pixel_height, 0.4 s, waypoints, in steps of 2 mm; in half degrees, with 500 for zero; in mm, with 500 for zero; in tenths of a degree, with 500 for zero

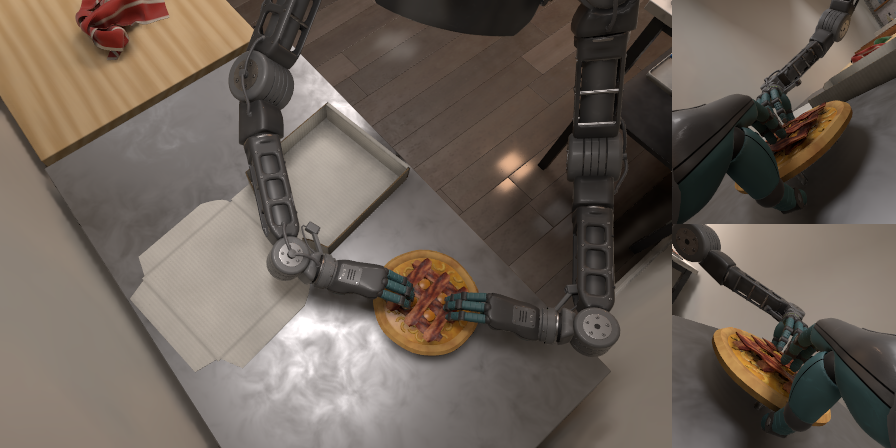R 111 911 240, 57 81 -15, 78 -59 -20, 65, tips 15 8 124, 21 88 126, 4 87 125, -12 88 122. L 258 918 204, -58 80 14, 78 60 -18, 69, tips 15 -8 124, 21 -91 125, 4 -93 125, -12 -88 122. Base. Camera 1782, 0 92 39, 100 0 0

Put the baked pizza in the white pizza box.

R389290436500500500487t500507500i500494500m500492500r500492500 L464309432500500500493t500493500i500500501m500500499r500500500 B500500500
